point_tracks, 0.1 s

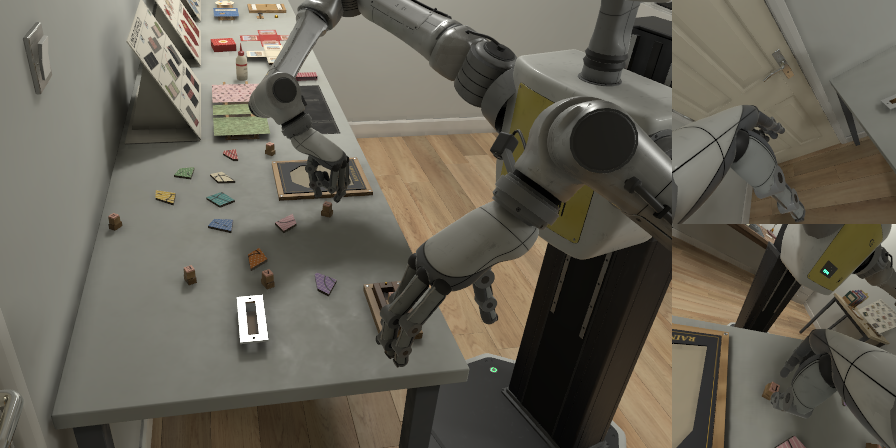R -17 -65 1302, -3 84 54, 91 25 -34, 14, tips 15 29 134, 16 72 135, 7 47 80, -11 44 71. L 110 106 656, -4 84 54, 91 -20 37, 104, tips 9 10 133, 25 -112 135, 6 -113 135, -11 -113 131. Base. Camera 705, 4 -84 -54
0: (328.4, 140.8, 1.237)
1: (319.6, 190.6, 1.308)
2: (334.1, 194.4, 1.296)
3: (0.015, 0.029, 0.134)
4: (0.016, 0.072, 0.135)
5: (0.007, 0.047, 0.080)
6: (-0.011, 0.044, 0.071)
10: (454.2, 228.9, 0.591)
11: (485.2, 308.0, 0.679)
12: (387.4, 338.3, 0.633)
13: (0.009, 0.010, 0.133)
14: (0.025, -0.112, 0.135)
15: (0.006, -0.113, 0.135)
16: (-0.011, -0.113, 0.131)
base: (0.000, 0.000, 0.000)

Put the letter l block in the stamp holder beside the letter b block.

0: (328.2, 148.5, 1.248)
1: (319.4, 197.6, 1.318)
2: (333.7, 201.4, 1.306)
3: (0.015, 0.030, 0.134)
4: (0.016, 0.071, 0.135)
